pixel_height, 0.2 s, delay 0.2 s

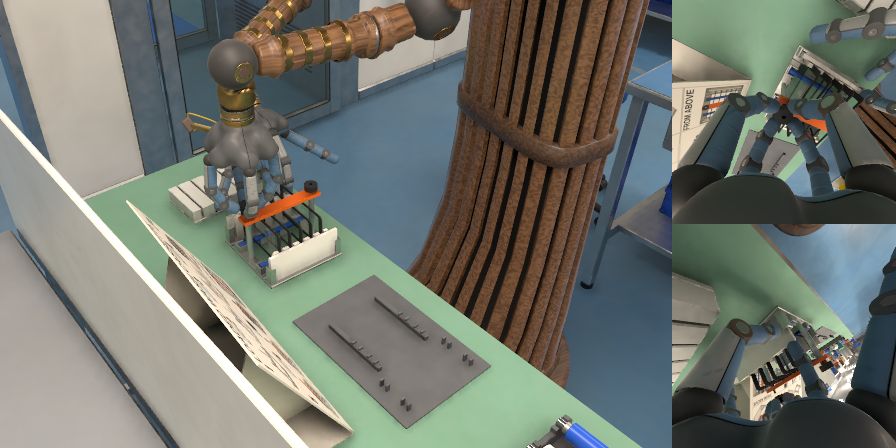R -119 863 1233, 39 75 -53, 45 -66 -60, 21, tips 0 -20 179, 146 0 157, 0 21 179, -146 0 157. L -173 782 1067, 0 100 0, -33 0 94, 23, tips 0 21 178, 22 0 177, 0 -21 178, -21 0 177. Base. Camera 928, 0 62 79, 100 0 0

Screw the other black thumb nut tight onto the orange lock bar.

R281188062501500500498t500500500i499500500m499497499r500500500 L246206138501499500485t500495497i495500497m501508496r506500498 B500500500
